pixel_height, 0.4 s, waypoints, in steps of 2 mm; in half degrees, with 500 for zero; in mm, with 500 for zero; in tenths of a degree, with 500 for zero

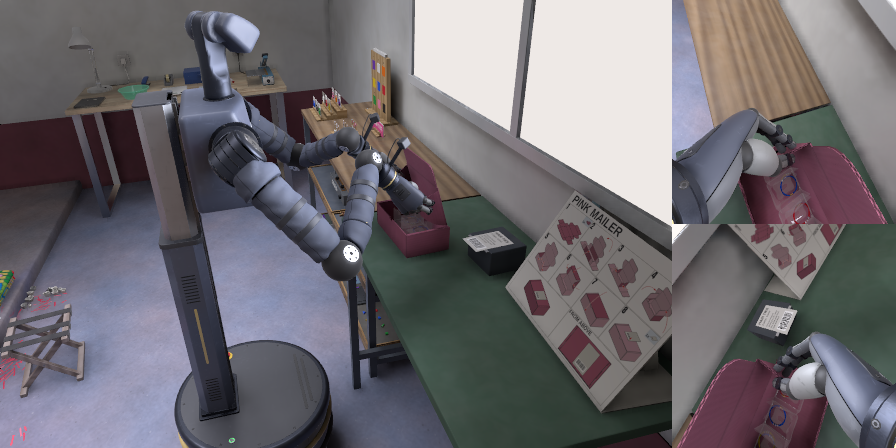R 221 658 1329, 53 56 64, 48 42 -77, 6, tips 16 38 125, 24 58 127, 6 59 126, -10 42 56, -22 42 51. L 167 659 1528, 77 57 -28, -1 -43 -90, 3, tips 16 -38 125, 26 -54 127, 6 -58 126, -10 -43 56, -22 -42 51. Base. Camera 1601, -3 47 88, 100 6 0

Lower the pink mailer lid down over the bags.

R418207462501501485494t498518493i498487496m499490497r500501500l501499500 L395181463502502484497t503481493i495513495m500510496r501501501l500500500 B500500500
